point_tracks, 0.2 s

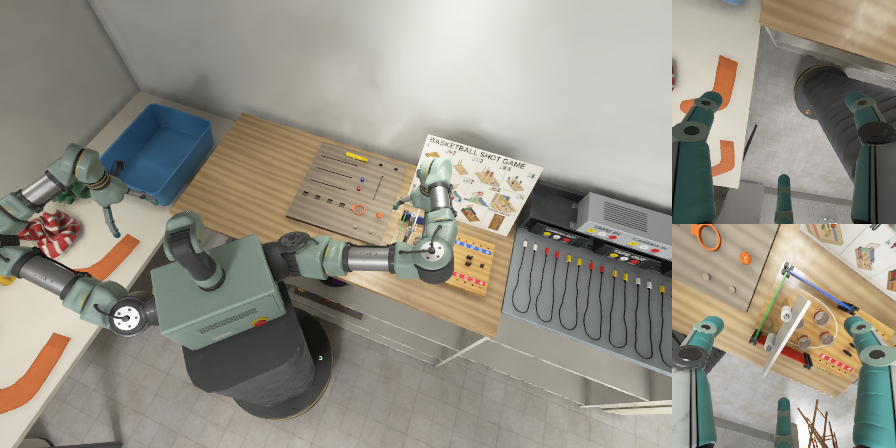R 280 -30 1210, 0 49 87, 92 34 -19, 142, tips 0 -81 147, 70 40 147, -70 40 147. L -643 -41 1108, 0 49 87, 92 -33 18, 142, tips 0 82 147, 71 -41 147, -71 -41 147. Base. Camera 1277, 0 -49 -87
0: (425.8, 194.0, 1.105)
1: (395.0, 206.0, 1.225)
2: (441.3, 222.2, 1.195)
3: (0.000, -0.081, 0.147)
4: (0.070, 0.040, 0.147)
5: (-0.070, 0.040, 0.147)
10: (105.1, 187.5, 1.004)
11: (153.6, 201.3, 1.123)
12: (99.5, 218.4, 1.094)
13: (0.000, 0.082, 0.147)
14: (0.071, -0.041, 0.147)
15: (-0.071, -0.041, 0.147)
base: (0.000, 0.000, 0.000)

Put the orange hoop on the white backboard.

0: (424.4, 191.3, 1.103)
1: (396.9, 203.3, 1.223)
2: (436.6, 220.1, 1.191)
3: (0.000, -0.069, 0.147)
4: (0.060, 0.034, 0.147)
5: (-0.060, 0.035, 0.147)
10: (105.1, 187.4, 1.004)
11: (153.6, 201.2, 1.124)
12: (99.6, 218.4, 1.094)
